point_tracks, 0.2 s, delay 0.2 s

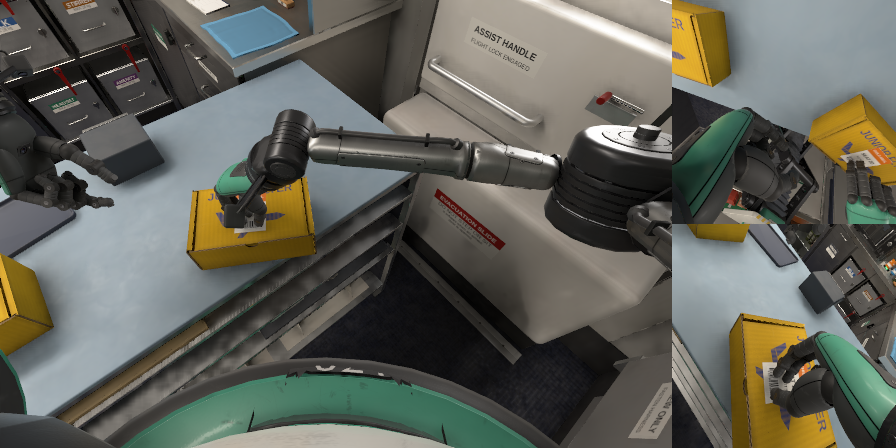R -148 -11 560, 3 54 84, -90 -35 26, 12, tips 15 33 125, 24 60 125, 6 60 125, -10 40 66, -22 39 60. L -338 -51 469, 90 37 25, 45 -74 -50, 16, tips 14 -25 124, 15 -69 125, 7 -43 74, -10 -40 66, -21 -39 60. Base. Head 4 56. Camera 557, 0 -54 -84
0: (229.0, 169.7, 0.459)
1: (257.8, 219.8, 0.555)
2: (242.6, 213.6, 0.564)
3: (0.015, 0.033, 0.125)
4: (0.024, 0.060, 0.125)
5: (0.006, 0.060, 0.125)
6: (-0.010, 0.040, 0.066)
7: (-0.022, 0.039, 0.060)
10: (9.8, 153.6, 0.438)
11: (105.3, 178.2, 0.460)
12: (103.1, 197.8, 0.478)
13: (0.014, -0.025, 0.124)
14: (0.015, -0.069, 0.125)
15: (0.007, -0.043, 0.074)
16: (-0.010, -0.040, 0.066)
17: (-0.021, -0.039, 0.060)
base: (0.000, 0.000, 0.000)
head: (0.067, 0.977)

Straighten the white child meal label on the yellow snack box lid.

0: (230.6, 174.7, 0.467)
1: (259.0, 223.4, 0.563)
2: (243.6, 217.1, 0.571)
4: (0.023, 0.061, 0.126)
7: (-0.021, 0.039, 0.060)
10: (9.8, 153.4, 0.439)
11: (105.2, 178.0, 0.460)
12: (103.1, 197.7, 0.478)
13: (0.015, -0.025, 0.124)
16: (-0.010, -0.040, 0.065)
